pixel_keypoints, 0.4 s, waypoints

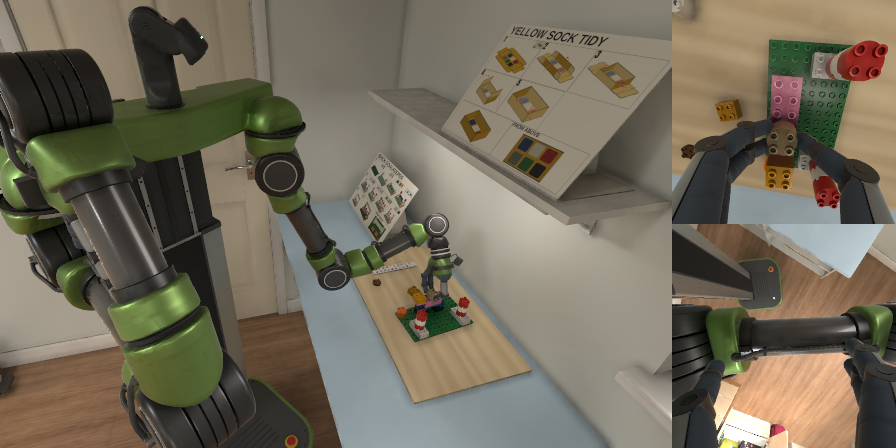R -311 49 480, -2 84 54, 76 36 -54, 126, tips 0 -75 146, 12 74 147, -12 74 147. L 317 226 1188, -5 82 57, 35 55 -76, 23, tips 0 21 144, 12 -20 147, -12 -20 147. Base. Camera 1699, 2 -84 -54

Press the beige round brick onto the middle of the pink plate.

R233430501245522501291590500 L603547488601598483591580493t500510501i500490500m500490500 B500500500
